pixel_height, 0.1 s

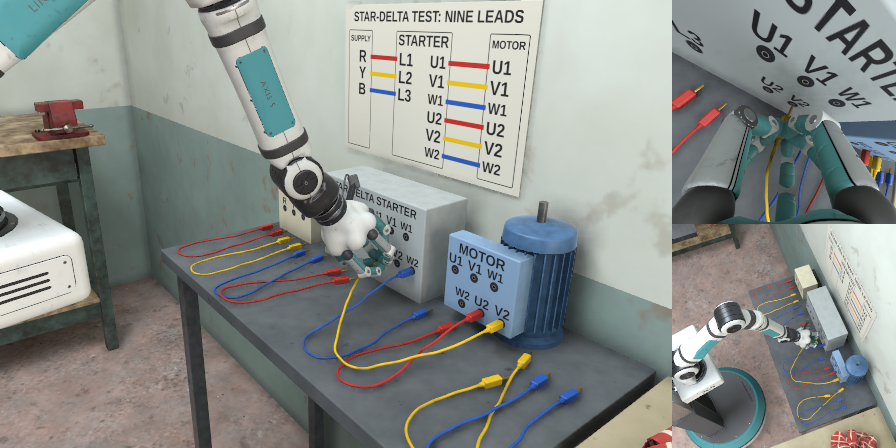R 80 417 926, 56 75 35, 31 20 -93, 7, tips 0 -12 140, 6 -3 137, 6 8 139, -3 13 141, -11 -9 141. Base. Camera 493, 0 35 94, 100 0 0

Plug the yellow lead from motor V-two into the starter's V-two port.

R380262071499501502493t500512492i486506489m488485486r507477483l522514481 B500500500
